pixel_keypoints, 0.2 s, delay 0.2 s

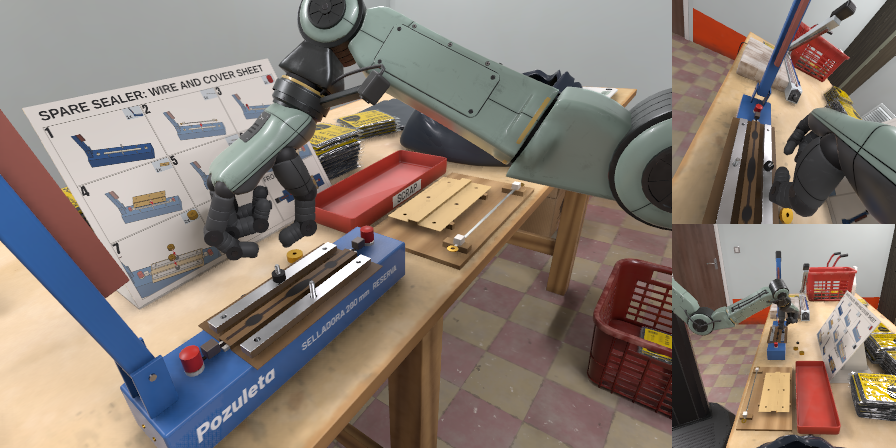R -77 32 481, 11 90 42, -91 26 -32, 12, tips 22 35 128, 24 78 130, 8 52 89, -13 49 80. Base. Camera 352, -9 -87 -48

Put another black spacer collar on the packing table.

R420430506452569504430579507t500500500m500500500r500500500 B500500500
